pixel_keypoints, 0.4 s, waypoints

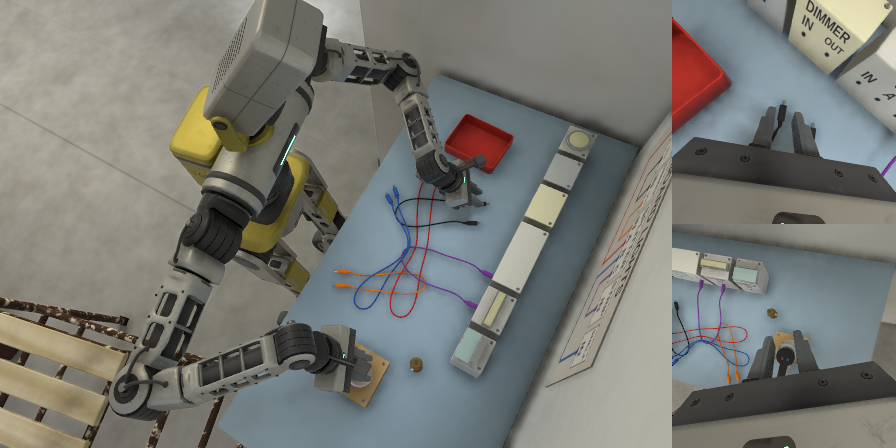R 54 274 980, 57 37 73, -12 92 -37, 27. L 365 -68 1323, 69 30 66, -3 92 -39, 24. Base. Camera 1274, -14 -39 -91

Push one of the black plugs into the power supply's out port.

R491695500 L617442521641478520640455520 B500500500
